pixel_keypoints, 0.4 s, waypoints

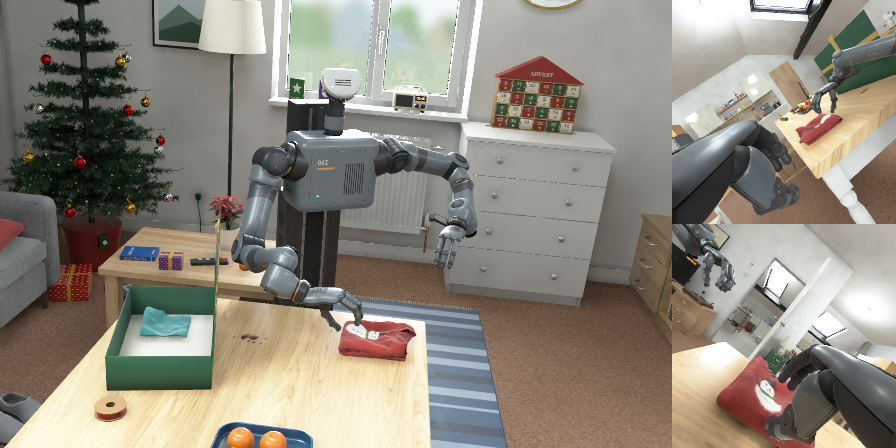R 30 261 1828, 50 84 23, 86 -44 -27, 46, tips 17 15 124, 26 78 125, 6 78 125, -15 78 121. L 320 121 2094, -26 96 -13, 19 19 96, 27, tips 17 -25 124, 26 -69 124, 6 -69 124, -15 -69 121. Base. Camera 917, 7 -94 -34

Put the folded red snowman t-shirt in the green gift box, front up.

R490605505502666504521654506t500501500i500499500m500499500r500498500 L611502500603559498602556502t500501500i500500500m500500500r500501500 B500500500
